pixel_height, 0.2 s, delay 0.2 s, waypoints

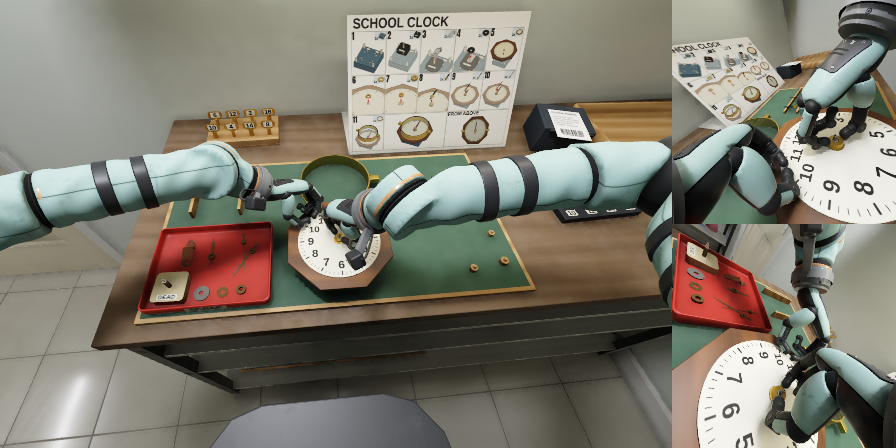R 13 451 294, 0 100 0, -65 0 76, 6, tips 15 26 90, 15 52 91, 6 36 58. L -40 457 334, 39 87 -31, -64 1 -77, 0, tips 15 -31 90, 15 -48 92, 5 -37 62. Base. Head -5 46. Camera 521, 1 81 58, 100 -1 0

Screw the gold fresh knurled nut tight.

R340237068501594500494t500503499i500497499m500500501 L311220064500500500501t500501500i500500500m500500501 B500500500
